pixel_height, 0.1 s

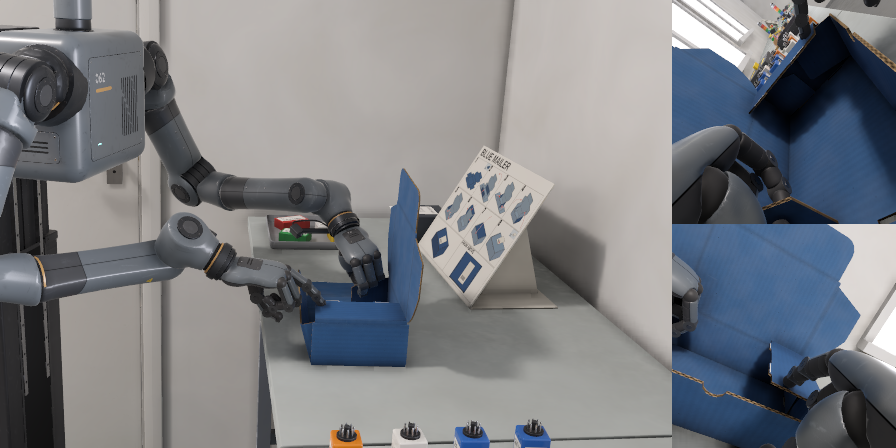R -59 530 1311, 39 91 15, 92 -37 -16, 30, tips 23 30 122, 29 110 121, 6 44 75, -13 40 66. L 88 559 1492, 32 94 -12, -32 22 92, 0, tips 14 -31 107, 24 -45 106, 6 -45 62, -14 -43 56. Base. Camera 600, 1 27 96, 100 -5 0

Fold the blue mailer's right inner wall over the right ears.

R280316060500504504487t500499500i499488504m500500499r500500500 L365303025500501502500t505487493i499514489m500501501r500500500 B500500500
